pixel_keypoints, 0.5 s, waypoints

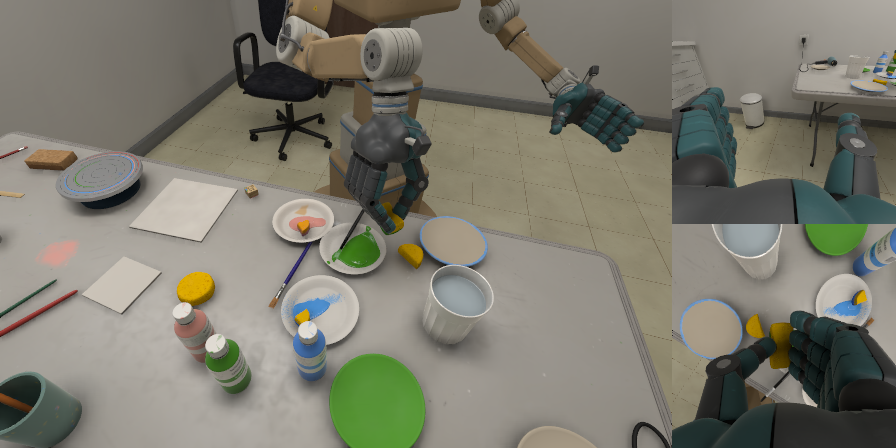R 100 -29 632, 6 89 46, -95 19 -25, 19, tips 0 -26 181, 43 19 184, 14 19 184, -14 19 184, -43 19 184. L 728 -268 941, -13 78 -62, -99 -11 8, 156, tips 0 97 180, 43 -93 183, 14 -93 183, -14 -93 183, -43 -93 183. Camera 589, 1 -69 -72

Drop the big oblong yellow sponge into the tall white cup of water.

R609406321616515313594514345t500502500i500499499m500499499r500499499l500499499 L738325500
